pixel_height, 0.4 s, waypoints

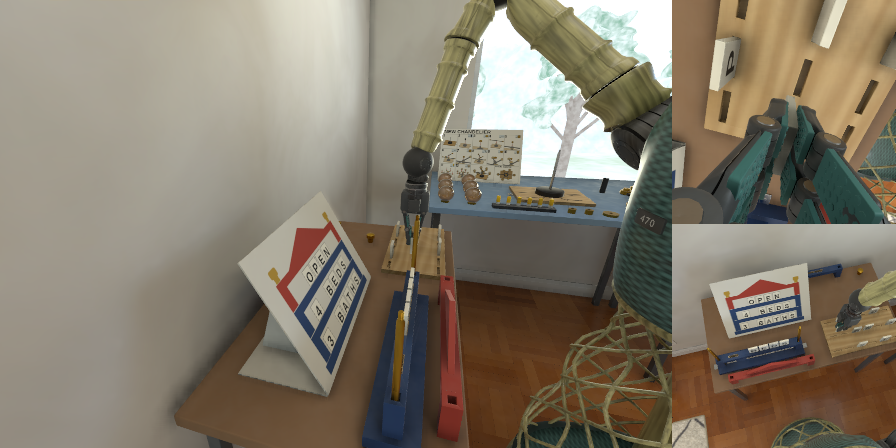R 229 428 896, -2 100 -10, 96 -1 -29, 7. Camera 515, -1 39 92, 100 2 0

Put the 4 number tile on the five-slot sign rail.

R392241128500500500493
